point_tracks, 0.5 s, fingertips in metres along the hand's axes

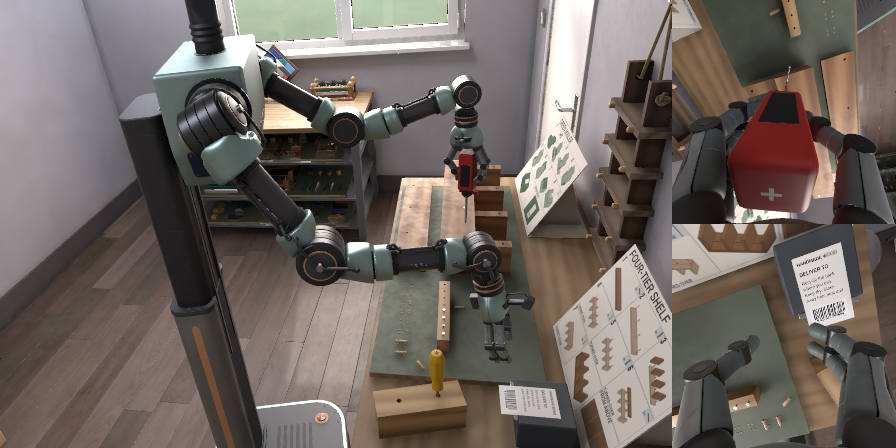R 363 261 1132, 33 87 38, -43 49 -75, 54, tips 0 -36 145, 12 35 146, -12 35 147. L 359 -130 1441, 13 87 47, -84 -15 51, 35, tips 0 25 144, 12 -28 146, -12 -28 147. Base. Camera 1784, -10 -86 -51
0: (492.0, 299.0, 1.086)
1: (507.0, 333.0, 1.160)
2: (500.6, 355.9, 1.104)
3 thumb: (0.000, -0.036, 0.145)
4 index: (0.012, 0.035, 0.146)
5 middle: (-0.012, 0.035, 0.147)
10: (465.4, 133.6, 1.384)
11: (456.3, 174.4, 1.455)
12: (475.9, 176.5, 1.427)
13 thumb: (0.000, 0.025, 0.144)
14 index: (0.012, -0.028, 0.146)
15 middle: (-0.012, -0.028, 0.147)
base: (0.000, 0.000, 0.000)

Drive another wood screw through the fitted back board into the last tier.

0: (491.6, 298.8, 1.086)
1: (506.7, 332.9, 1.160)
2: (500.2, 355.8, 1.104)
4 index: (0.012, 0.034, 0.146)
10: (465.2, 131.1, 1.384)
11: (458.7, 172.2, 1.451)
12: (472.9, 173.7, 1.430)
13 thumb: (0.000, -0.008, 0.128)
14 index: (0.012, 0.002, 0.135)
15 middle: (-0.012, 0.000, 0.137)
